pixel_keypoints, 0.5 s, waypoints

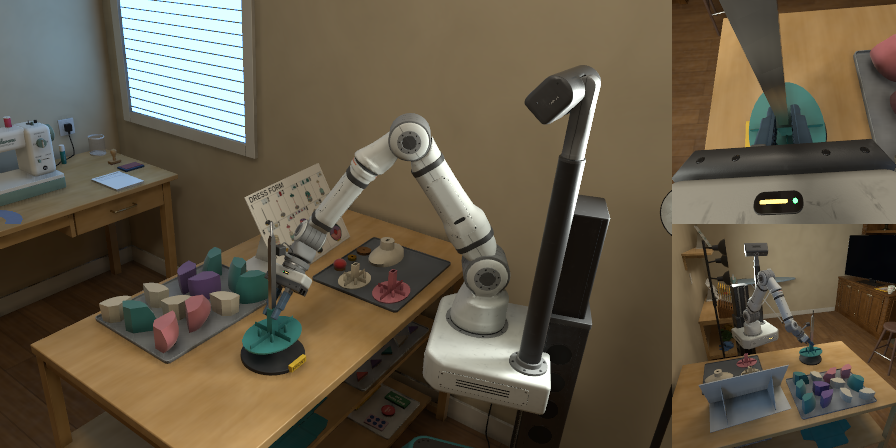R -164 226 1500, -43 87 -23, -82 -27 50, 16. Base. Camera 977, 4 -91 -42

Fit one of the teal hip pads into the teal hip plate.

R456567500443635497427624504
